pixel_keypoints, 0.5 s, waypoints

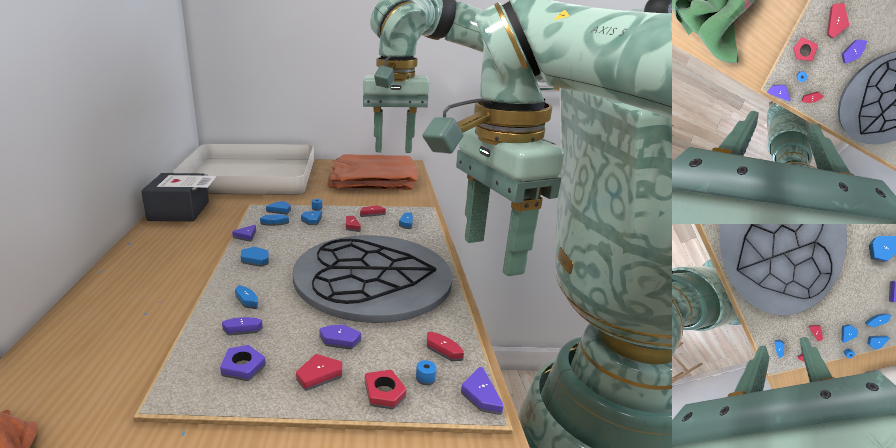R 105 -144 906, 1 91 42, -99 -4 11, 43. L 169 24 533, 1 91 41, -27 -40 88, 67. Base. Camera 454, -1 -91 -41

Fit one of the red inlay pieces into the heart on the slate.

R545321545553422521532410563 L667427523629557513679610531
